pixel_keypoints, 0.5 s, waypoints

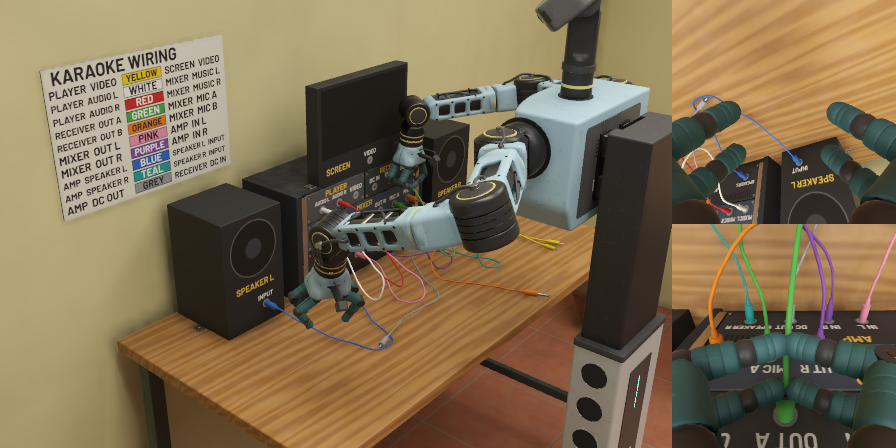R 185 -89 2138, -5 88 47, -67 32 -67, 0, tips 19 -4 108, 19 7 108, -19 9 107, -19 -7 108. L -23 182 1588, -8 75 66, -95 14 -27, 57, tips 19 36 119, 19 -37 119, -19 -37 119, -19 37 119. Base. Camera 1015, -1 -91 -41

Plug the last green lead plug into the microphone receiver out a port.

R575381497577440502564448491t500479501i500520501m500518502r500480502 L492572500469641500506631500t500501500i500500500m500500500r500500500 B500500500
